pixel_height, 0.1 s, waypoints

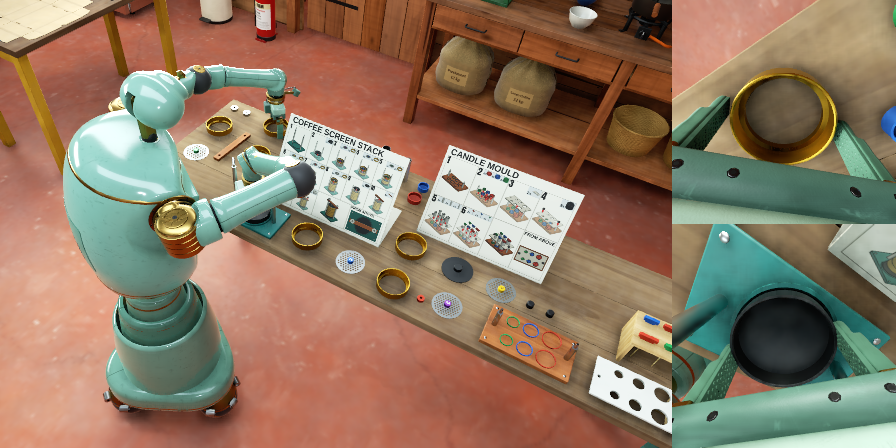R -180 1260 1199, 0 100 0, 96 0 28, 98. L -146 1271 1665, 0 100 1, 30 1 -96, 110. Base. Camera 1290, 5 74 67, 100 -7 0

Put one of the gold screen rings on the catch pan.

R254210026500500500490 L276126018500500500500 B500500499
